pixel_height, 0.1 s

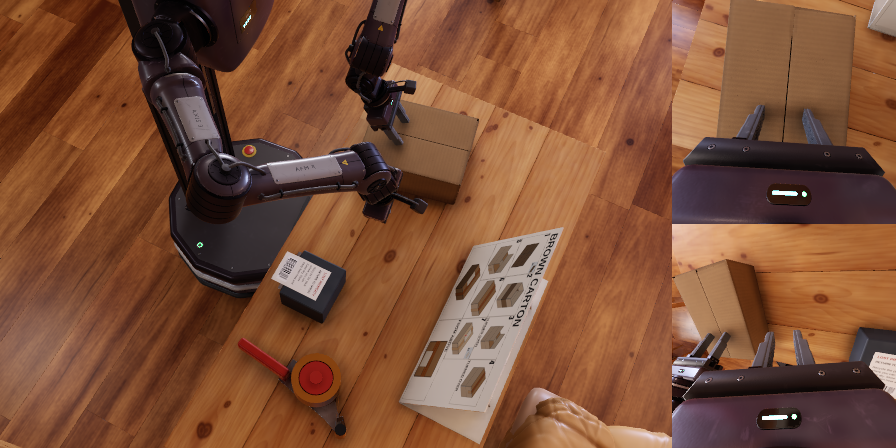R 118 1425 714, 19 94 27, -35 32 -88, 26. L 161 1504 949, 47 88 -13, -27 0 -96, 55. Base. Camera 1624, 0 91 42, 100 0 0

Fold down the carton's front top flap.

R378216201495503501504 L396133112500501501501 B500500500
